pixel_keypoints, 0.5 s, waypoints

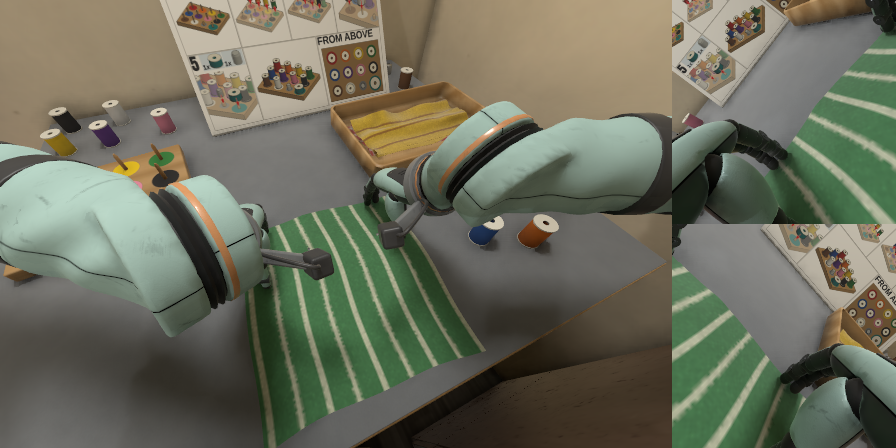R 70 -8 387, -1 59 81, -36 -76 55, 72, tips 12 -3 104, 18 81 106, 3 82 105. L -99 41 350, 0 59 81, 24 79 -57, 70, tips 13 2 104, 18 -81 106, 4 -81 105. Base. Head 0 28. Camera 316, 0 -60 -80

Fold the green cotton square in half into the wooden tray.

R561399510557522522535467495t501506500i500496499m500495500 L400455511430579524425512494t500496500i500503500m500505500 B500500500
